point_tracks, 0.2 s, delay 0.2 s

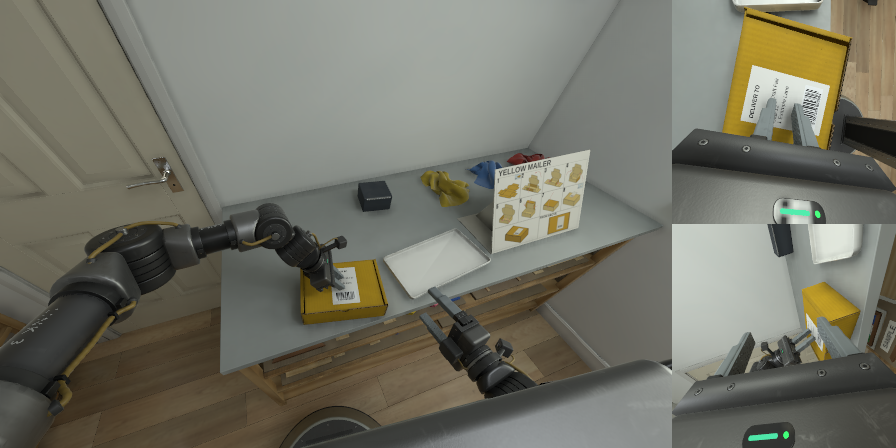R 218 191 554, -41 -53 74, 2 81 58, 88. L 10 165 690, 50 55 67, 11 72 -68, 23. Base. Head -11 46. Camera 1520, 0 -69 -72
0: (472.6, 353.9, 0.465)
1: (434.3, 290.5, 0.522)
2: (424.4, 319.0, 0.585)
10: (315.5, 261.9, 0.610)
11: (339.5, 287.1, 0.675)
12: (337.7, 273.9, 0.705)
base: (0.000, 0.000, 0.000)
head: (-0.195, 0.807)

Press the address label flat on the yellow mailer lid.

0: (479.3, 352.1, 0.465)
1: (440.5, 288.9, 0.522)
2: (429.7, 317.2, 0.586)
10: (316.1, 270.6, 0.578)
11: (341.0, 296.5, 0.643)
12: (339.2, 282.5, 0.672)
